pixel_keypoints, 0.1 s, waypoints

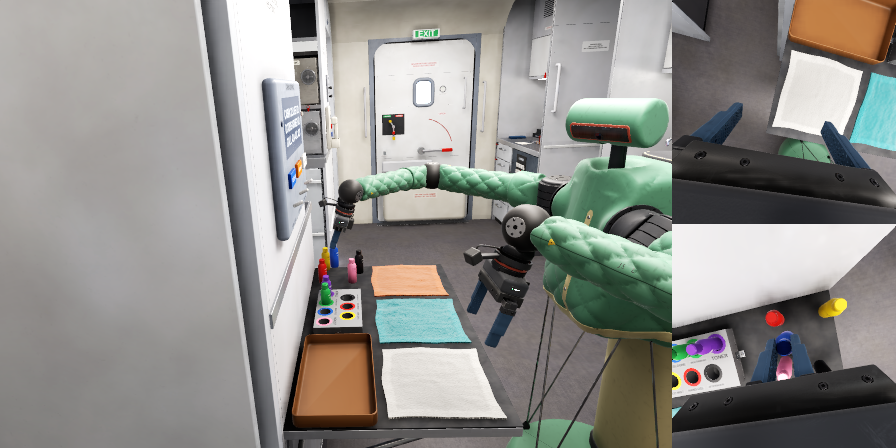R -10 74 1546, -30 90 31, 4 -31 95, 20. L 291 197 831, -29 91 30, 2 -31 95, 110. Base. Camera 694, -5 -95 -31

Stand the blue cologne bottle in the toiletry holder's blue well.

R512491454501540458502535452 L669568499635622500655675500 B500500500
